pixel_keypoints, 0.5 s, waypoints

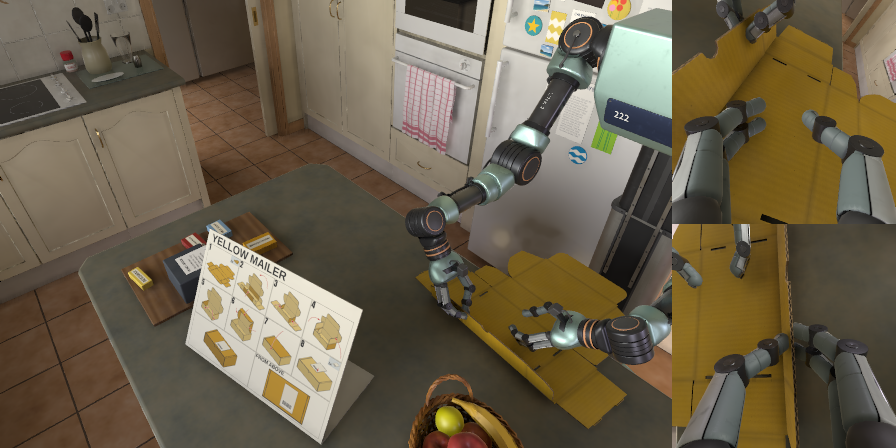R 305 203 1134, 43 89 16, -83 46 -33, 0, tips 0 -2 144, 12 13 145, -12 11 146. L 432 228 1106, -54 4 84, 61 -68 41, 37, tips 0 28 145, 12 -27 147, -12 -27 147. Base. Camera 942, -4 -78 -63

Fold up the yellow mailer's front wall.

R607561498629624499623630498t500518489i500483492m500483492 L730662500687637500674649497t500500500i500500500m500500500 B500500500
